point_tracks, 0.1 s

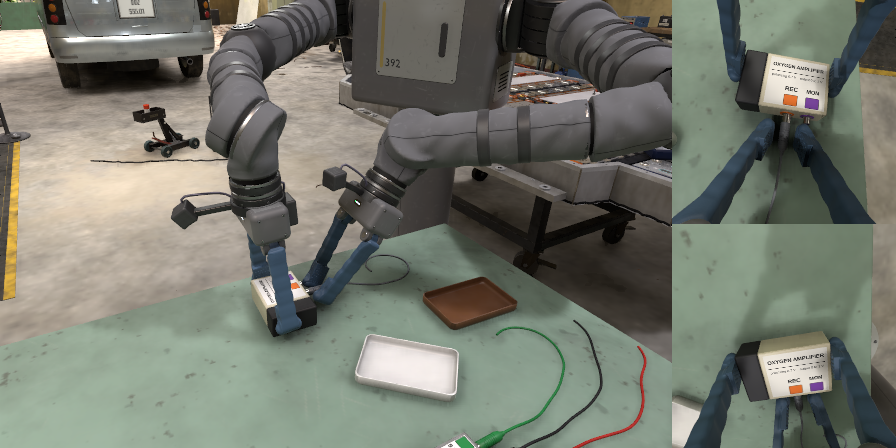R -88 106 683, 6 87 49, -43 -42 80, 100. L -24 95 722, -52 84 16, -43 -42 80, 24. Camera 438, 1 -89 -46
0: (261.3, 224.2, 0.624)
1: (287.9, 322.2, 0.635)
2: (260.0, 275.8, 0.731)
10: (361.4, 219.1, 0.703)
11: (313.2, 278.5, 0.740)
12: (325.0, 293.9, 0.705)

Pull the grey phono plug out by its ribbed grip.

0: (260.9, 224.9, 0.624)
1: (285.8, 319.8, 0.641)
2: (261.1, 278.5, 0.726)
10: (361.3, 219.2, 0.703)
11: (316.3, 282.6, 0.730)
12: (321.7, 289.6, 0.714)
